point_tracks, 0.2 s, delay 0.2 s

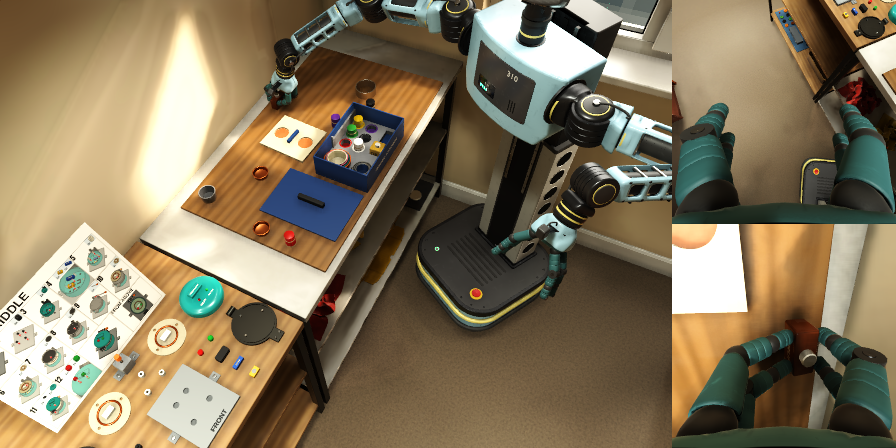R -185 -430 1874, -14 46 88, -86 -50 12, 22, tips 19 3 126, 19 40 131, -19 40 131, -19 2 125. L 393 95 1124, -44 77 47, -59 -64 50, 112, tips 19 66 131, 19 -66 131, -19 -66 131, -19 66 131. Base. Camera 1316, -7 -57 -82
0: (283.7, 75.0, 1.769)
1: (286.7, 102.0, 1.872)
2: (276.6, 96.4, 1.877)
3: (0.019, 0.003, 0.126)
4: (0.019, 0.040, 0.131)
5: (-0.019, 0.040, 0.131)
6: (-0.019, 0.002, 0.125)
10: (559.8, 224.7, 1.068)
11: (500.0, 247.9, 1.157)
12: (548.2, 291.0, 1.091)
13: (0.019, 0.066, 0.131)
14: (0.019, -0.066, 0.131)
15: (-0.019, -0.066, 0.131)
16: (-0.019, 0.066, 0.131)
base: (0.000, 0.000, 0.000)

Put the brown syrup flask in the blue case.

0: (281.7, 68.1, 1.742)
1: (283.2, 94.5, 1.847)
2: (277.1, 90.3, 1.851)
3: (0.019, 0.009, 0.122)
4: (0.019, 0.033, 0.131)
5: (-0.019, 0.033, 0.131)
6: (-0.019, 0.006, 0.122)
10: (559.8, 224.8, 1.068)
11: (500.0, 248.0, 1.157)
12: (548.2, 291.1, 1.091)
